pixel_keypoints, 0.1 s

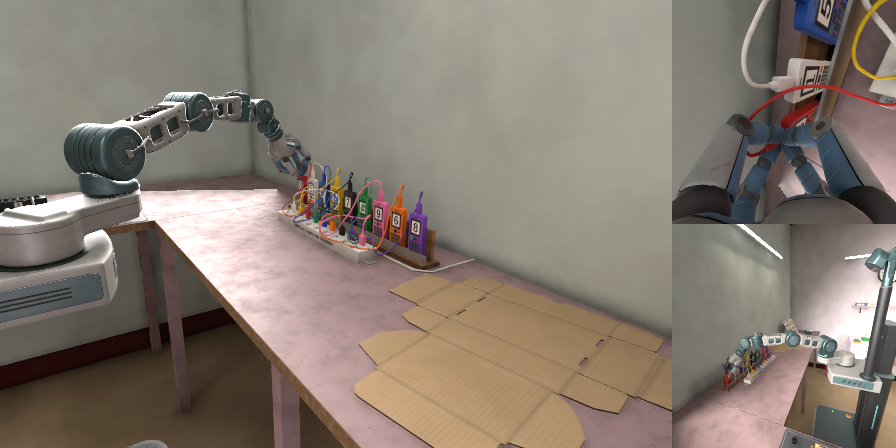R -124 -178 1513, 44 64 63, -90 35 26, 1, tips 0 -12 152, 7 0 151, 0 8 152, -19 0 157. Base. Camera 416, 1 -95 -30

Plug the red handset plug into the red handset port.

R445392506464431505461432504t500527480i464500465m500462463r549500455 B500500500
